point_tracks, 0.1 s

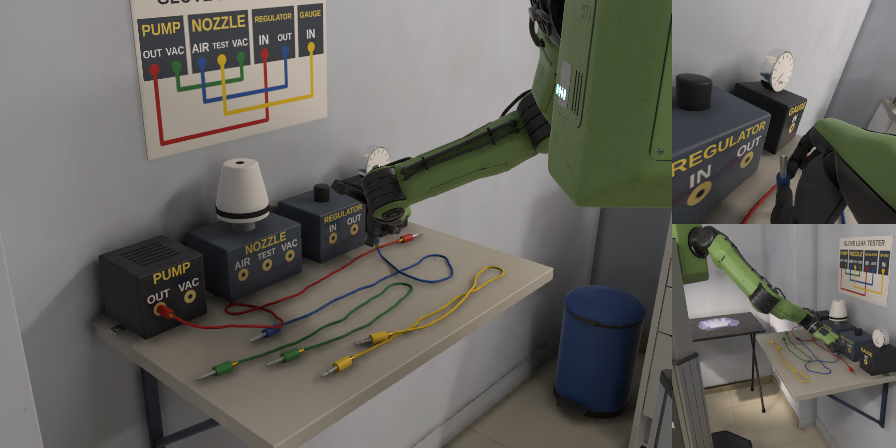R 75 30 1351, -21 73 65, 46 -51 73, 2, tips 17 36 106, 18 61 107, 6 46 62, -10 43 55. Base. Camera 570, -1 -93 -37
0: (390.2, 191.4, 1.273)
1: (371.5, 241.8, 1.343)
2: (376.4, 235.7, 1.359)
3: (0.017, 0.036, 0.106)
4: (0.018, 0.061, 0.107)
5: (0.006, 0.046, 0.062)
6: (-0.010, 0.043, 0.055)
base: (0.000, 0.000, 0.000)

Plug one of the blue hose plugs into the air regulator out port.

0: (396.9, 193.1, 1.266)
1: (377.3, 245.5, 1.331)
2: (380.0, 239.7, 1.347)
3: (0.017, 0.041, 0.104)
4: (0.019, 0.058, 0.106)
5: (0.006, 0.045, 0.063)
6: (-0.010, 0.043, 0.056)
